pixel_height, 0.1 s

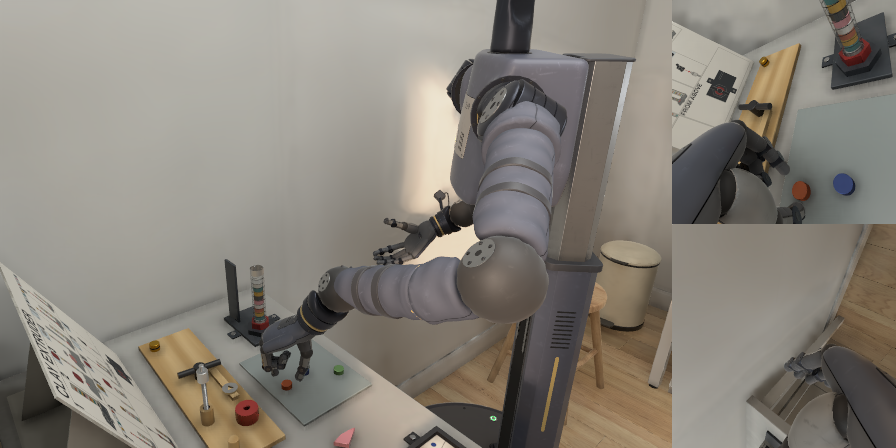R 125 543 1222, -97 -11 -22, -17 95 26, 96, tips 15 -12 123, 21 106 124, 4 106 125, -13 107 122, -28 104 102. L -89 596 747, 0 100 0, 97 0 -26, 18, tips 15 -24 124, 15 -70 126, 6 -43 74, -10 -40 66, -21 -39 59. Base. Camera 638, 0 38 93, 100 0 0

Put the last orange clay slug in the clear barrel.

R382238096t500500500 L286373037500500500501t500500500i500501500m500499499r500500500l500500500 B500500500
